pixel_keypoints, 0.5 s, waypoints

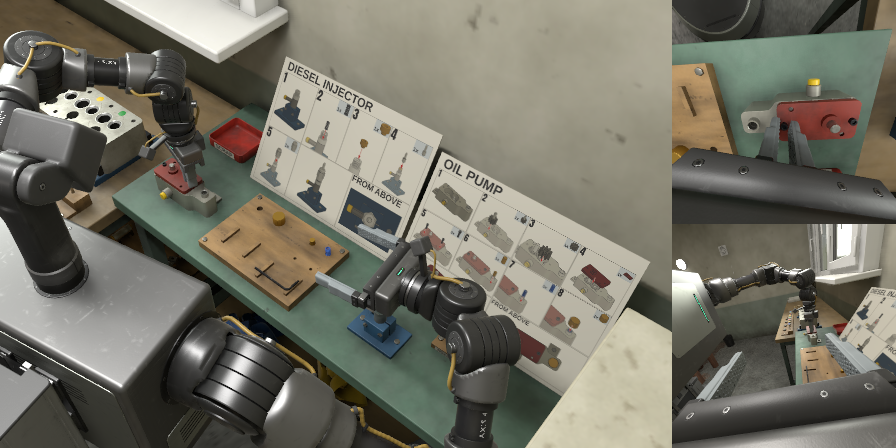R 14 51 1165, -81 -37 44, 57 -63 53, 110. L -327 -101 1606, 1 67 74, -54 -62 57, 13. Camera 1191, -1 -67 -74

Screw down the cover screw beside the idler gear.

R571590500 L345371500352428498356436502
